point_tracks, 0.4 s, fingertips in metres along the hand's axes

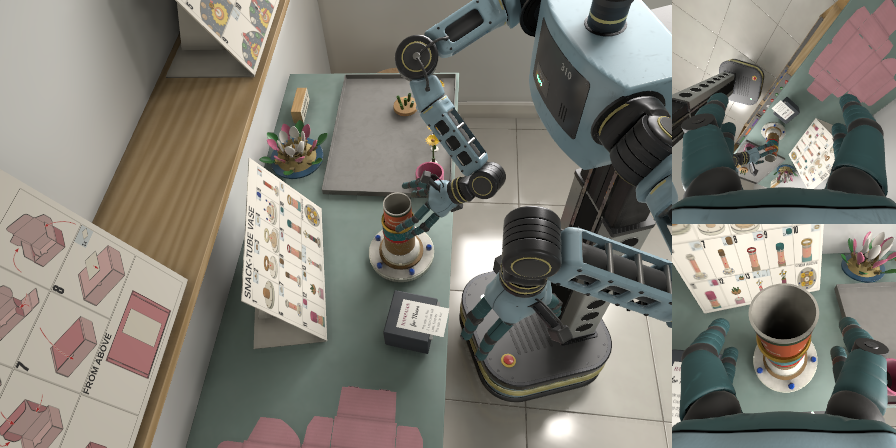R 177 -34 1404, -70 28 65, 18 -82 55, 112, tips 18 -65 131, 19 65 131, -19 64 132, -19 -64 131. L 262 147 858, 14 56 81, -88 45 -16, 112, tips 19 66 131, 19 -66 131, -19 -66 131, -19 66 131. Base. Camera 1362, -14 -56 -81
0: (448.1, 193.8, 1.325)
1: (404.2, 231.4, 1.368)
2: (410.3, 188.0, 1.440)
3 thumb: (0.018, -0.065, 0.131)
4 index: (0.019, 0.065, 0.131)
5 middle: (-0.019, 0.064, 0.132)
6 ring: (-0.019, -0.064, 0.131)
10: (520.0, 282.7, 0.761)
11: (473.1, 342.4, 0.848)
12: (546.3, 300.4, 0.869)
13 thumb: (0.019, 0.066, 0.131)
14 index: (0.019, -0.066, 0.131)
15 middle: (-0.019, -0.066, 0.131)
16 ring: (-0.019, 0.066, 0.131)
base: (0.000, 0.000, 0.000)

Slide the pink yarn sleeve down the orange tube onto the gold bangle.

0: (466.8, 178.7, 1.284)
1: (422.0, 214.5, 1.335)
2: (427.6, 178.8, 1.396)
3 thumb: (0.018, -0.052, 0.131)
4 index: (0.019, 0.053, 0.131)
5 middle: (-0.019, 0.053, 0.131)
6 ring: (-0.019, -0.052, 0.131)
10: (520.4, 283.2, 0.760)
11: (473.5, 342.8, 0.847)
12: (546.7, 300.8, 0.868)
